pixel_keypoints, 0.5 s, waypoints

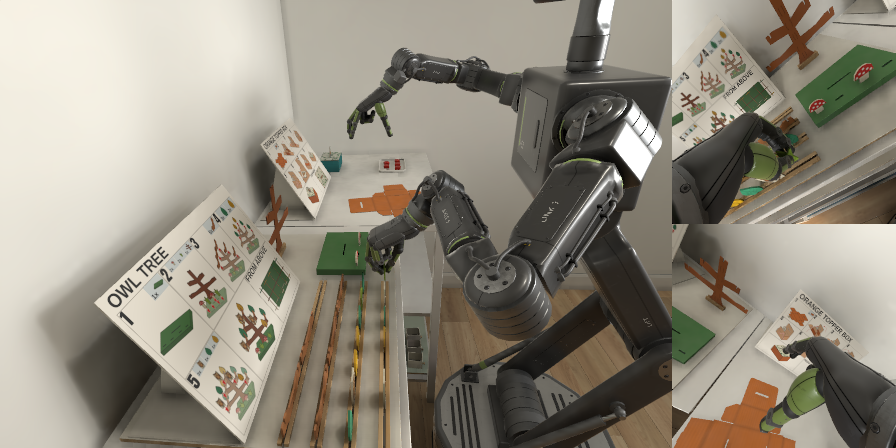R 106 -277 1176, 7 89 44, -99 1 13, 96, tips 15 -12 123, 24 105 124, 6 106 125, -10 40 66, -21 39 60. L 110 97 864, 1 89 45, 99 5 -13, 0, tips 15 -41 124, 24 -54 125, 6 -53 125, -10 -43 56, -22 -41 51. Base. Camera 554, -7 -89 -44

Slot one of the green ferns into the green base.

R532304500552363500515365500t500500500i499500500m499500500r500500500l500500500 L541452570545521565534520566t502481492i498508496m499509494r500500500l501501501 B499500500
